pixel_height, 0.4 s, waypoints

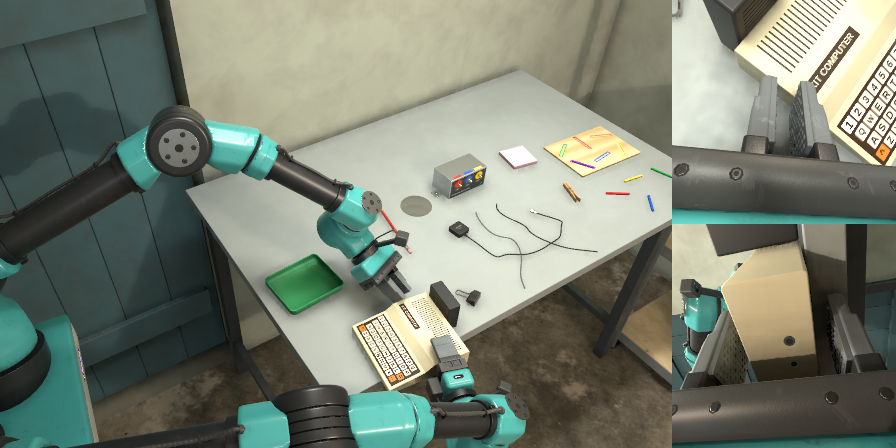R 198 1016 720, -22 1 98, 0 100 -1, 62. L 127 987 856, 65 61 -46, -58 1 -81, 14. Camera 1038, 0 68 73, 100 1 0

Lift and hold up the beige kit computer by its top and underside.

R439353021500500500455 L398289056499499502501
